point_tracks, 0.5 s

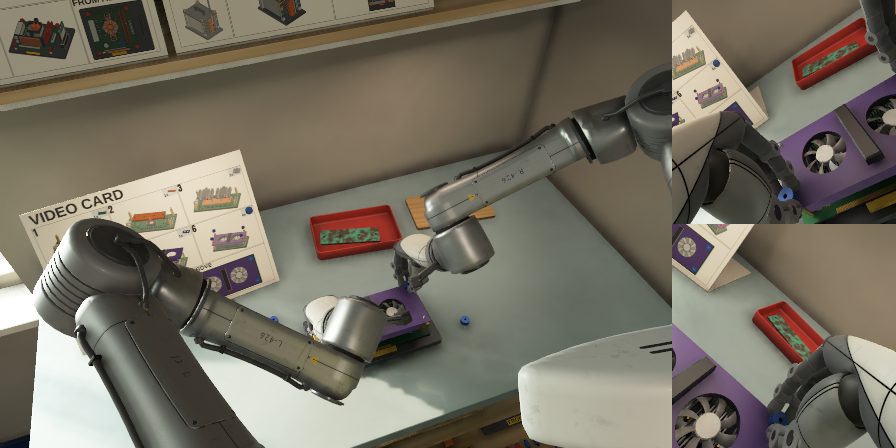R 145 118 1036, 3 70 71, -46 -62 63, 7, tips 17 39 133, 26 62 135, 6 62 134, -11 45 63. L -3 215 949, 2 70 71, 46 63 -63, 8, tips 17 -39 133, 25 -62 135, 6 -64 134, -11 -46 61. Base. Camera 1734, -3 -70 -72
0: (412.7, 241.2, 0.951)
1: (411.6, 286.9, 1.027)
2: (404.2, 277.4, 1.045)
3: (0.017, 0.039, 0.133)
4: (0.026, 0.062, 0.135)
5: (0.006, 0.062, 0.134)
6: (-0.011, 0.045, 0.063)
10: (331.5, 301.6, 0.864)
11: (336.8, 346.5, 0.940)
12: (329.9, 334.9, 0.958)
13: (0.017, -0.039, 0.133)
14: (0.025, -0.062, 0.135)
15: (0.006, -0.064, 0.134)
16: (-0.011, -0.046, 0.061)
base: (0.000, 0.000, 0.000)

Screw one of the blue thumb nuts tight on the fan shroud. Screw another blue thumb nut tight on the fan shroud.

0: (409.7, 241.6, 0.951)
1: (402.8, 285.2, 1.032)
2: (408.6, 279.0, 1.042)
3: (0.017, 0.052, 0.129)
4: (0.024, 0.055, 0.133)
5: (0.006, 0.055, 0.132)
6: (-0.011, 0.046, 0.061)
10: (328.8, 302.0, 0.863)
11: (327.9, 344.6, 0.944)
12: (335.0, 337.2, 0.954)
13: (0.017, -0.052, 0.129)
14: (0.024, -0.055, 0.133)
15: (0.007, -0.060, 0.133)
16: (-0.011, -0.046, 0.060)
base: (0.000, 0.000, -0.001)
